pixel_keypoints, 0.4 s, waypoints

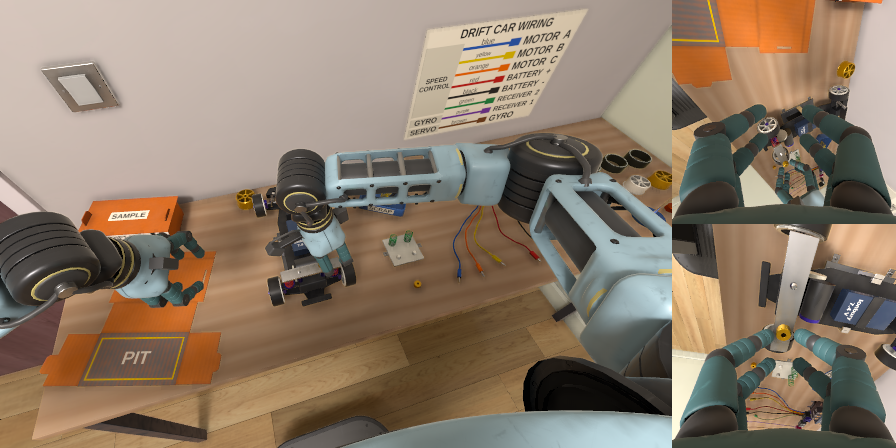R -12 62 601, 15 53 83, -48 -69 53, 20, tips 18 -18 131, 19 18 131, -19 18 131, -19 -18 131. L -246 76 511, 14 20 97, -5 -98 20, 36, tips 19 26 131, 19 -26 131, -19 -26 132, -19 26 131. Base. Head -17 53. Camera 655, 0 -60 -80

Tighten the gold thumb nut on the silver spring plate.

R481500502495544527480540498t500504500i500495500m500494500r500507500 L294560500352540501350595499t500499500i500500500m500500500r500500500
